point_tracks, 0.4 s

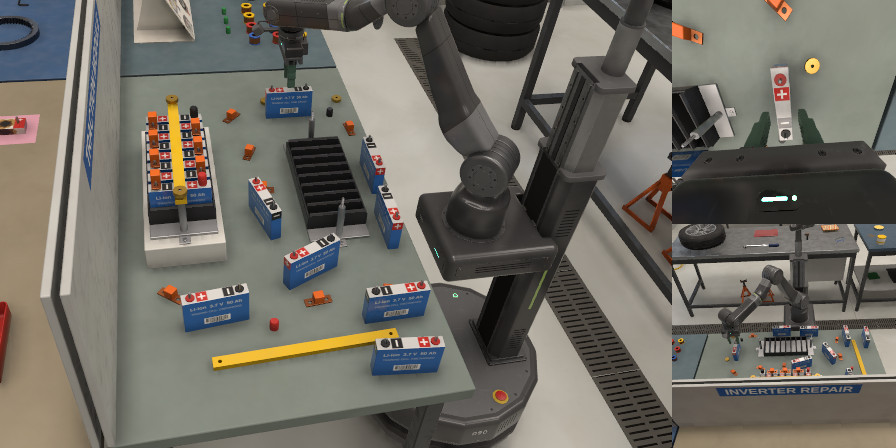R -128 -400 1807, -8 72 68, -22 -68 70, 40. Base. Camera 1067, 8 -73 -68
0: (289.8, 37.3, 1.725)
1: (290.3, 83.2, 1.786)
2: (286.6, 71.7, 1.828)
base: (0.000, 0.000, 0.000)

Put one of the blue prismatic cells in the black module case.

0: (289.7, 45.5, 1.739)
1: (290.2, 90.8, 1.801)
2: (286.5, 79.1, 1.842)
